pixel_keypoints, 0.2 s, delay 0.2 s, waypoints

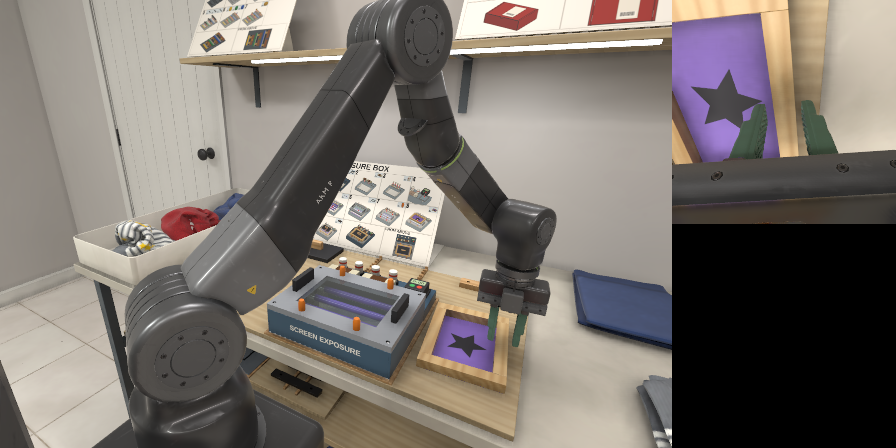R 319 212 681, -1 94 34, 90 15 -41, 32. Base. Camera 1286, 0 -94 -34

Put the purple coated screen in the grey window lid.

R675585501 B500500500
